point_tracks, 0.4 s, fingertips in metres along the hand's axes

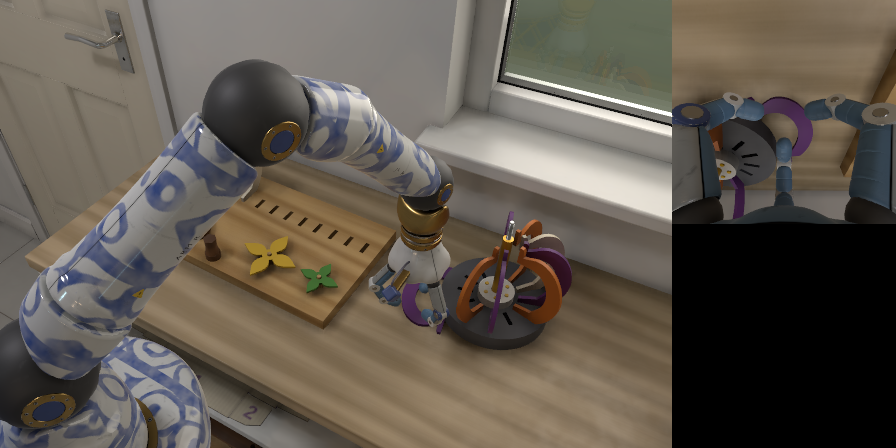R 128 129 995, 3 73 68, -47 -59 66, 46, tips 0 -31 132, 27 15 132, -27 16 132. Base. Camera 816, -2 -73 -68
0: (418.8, 250.8, 0.913)
1: (426.1, 317.2, 0.973)
2: (403.4, 289.7, 1.016)
3 thumb: (0.000, -0.031, 0.132)
4 index: (0.027, 0.015, 0.132)
5 middle: (-0.027, 0.016, 0.132)
base: (0.000, 0.000, 0.000)

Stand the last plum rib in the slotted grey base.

0: (419.3, 264.7, 0.936)
1: (426.5, 328.8, 0.996)
2: (404.2, 301.3, 1.039)
